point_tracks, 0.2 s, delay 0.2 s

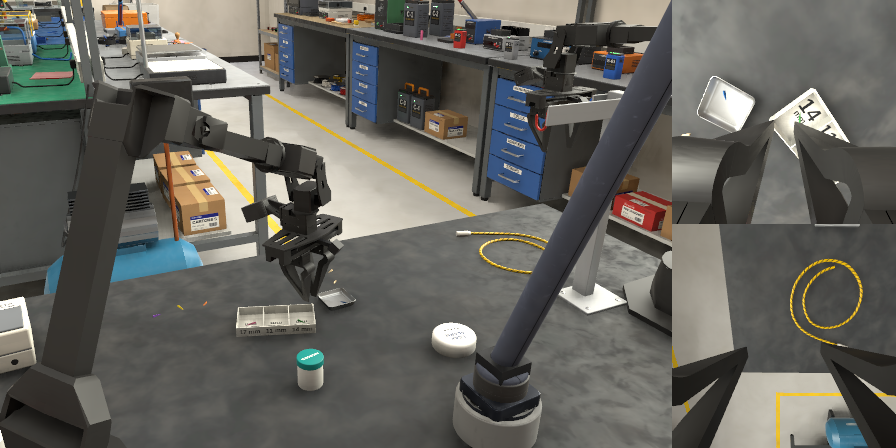R 431 -158 1166, 1 93 36, -88 18 -43, 66. L -44 105 932, 1 93 37, -56 31 -77, 18. Camera 513, 1 -92 -40
0: (563.0, 80.2, 1.123)
1: (570.6, 140.0, 1.185)
2: (538.9, 145.1, 1.148)
10: (304.9, 218.8, 0.887)
11: (299.6, 295.1, 0.917)
12: (314.1, 285.5, 0.946)

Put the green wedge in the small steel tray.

0: (563.0, 80.1, 1.123)
1: (570.6, 139.9, 1.185)
2: (538.9, 145.0, 1.148)
10: (298.7, 230.5, 0.885)
11: (294.3, 307.3, 0.913)
12: (308.0, 297.2, 0.943)
